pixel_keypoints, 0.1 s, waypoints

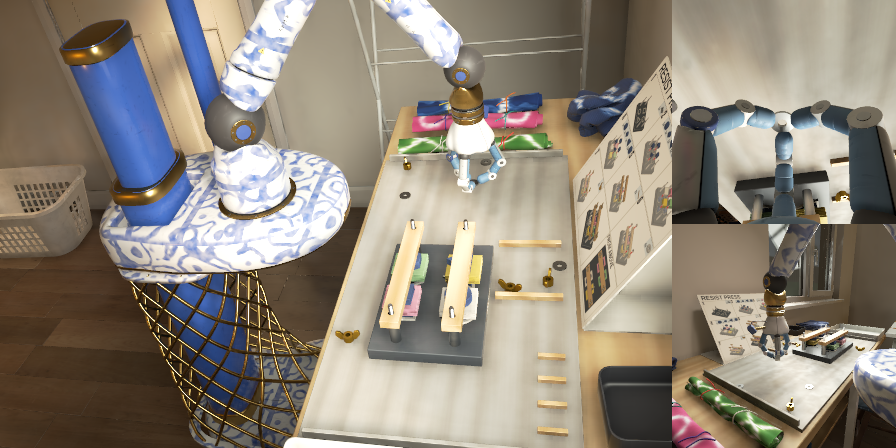R 275 -80 1355, 18 79 58, 55 40 -73, 18, tips 0 -18 132, 14 8 132, -14 8 132. Base. Camera 830, -18 -79 -58

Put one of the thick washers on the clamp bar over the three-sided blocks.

R628361454629439453637445461t500502499i496498498m504498497 B501501500
